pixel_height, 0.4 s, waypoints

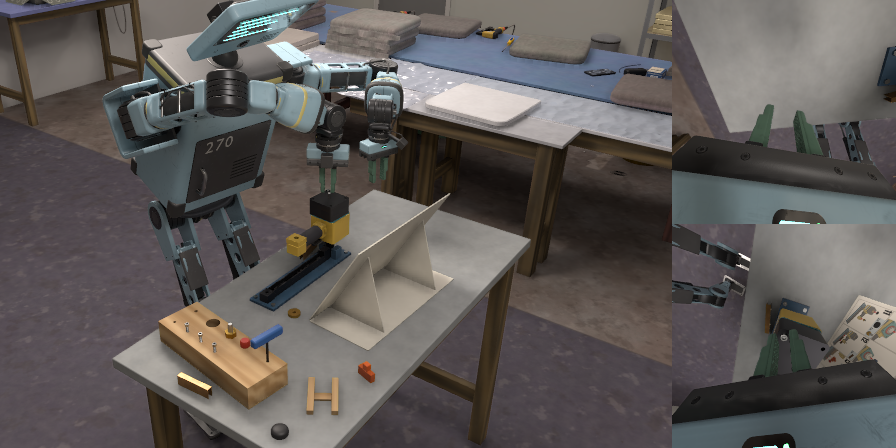R -7 842 1736, 1 100 0, 100 -1 -8, 16. L 142 896 1927, 1 100 0, -82 0 -58, 29. Base. Camera 1042, 1 48 88, 100 -2 0

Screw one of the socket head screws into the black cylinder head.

R327187200500412499508 L377176146 B500500500
